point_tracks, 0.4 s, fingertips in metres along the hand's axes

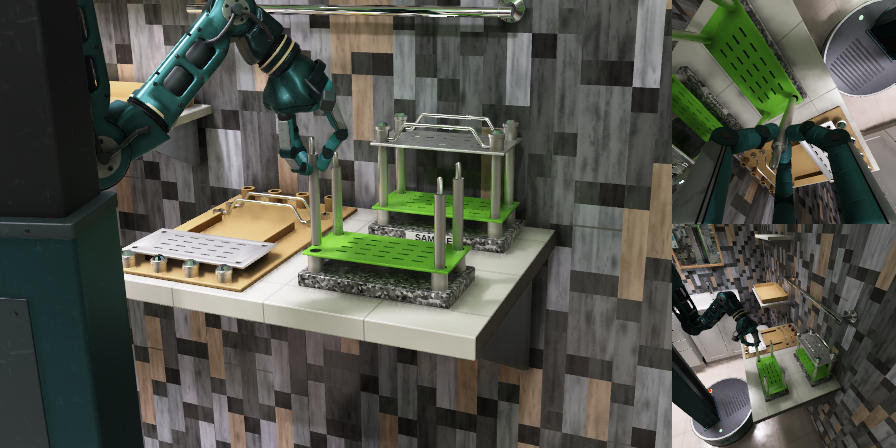R -36 -86 1319, 16 88 46, -99 14 7, 8, tips 0 -15 149, 9 5 148, -10 6 148. Base. Camera 525, -3 -95 -32
0: (295.1, 85.2, 1.264)
1: (319.5, 162.2, 1.318)
2: (300.2, 165.0, 1.320)
3 thumb: (0.000, -0.015, 0.149)
4 index: (0.009, 0.005, 0.148)
5 middle: (-0.010, 0.006, 0.148)
base: (0.000, 0.000, 0.000)

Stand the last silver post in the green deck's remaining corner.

0: (295.7, 96.9, 1.269)
1: (329.0, 171.6, 1.322)
2: (291.1, 177.1, 1.326)
3 thumb: (0.000, 0.020, 0.122)
4 index: (-0.024, -0.018, 0.113)
5 middle: (0.024, -0.018, 0.112)
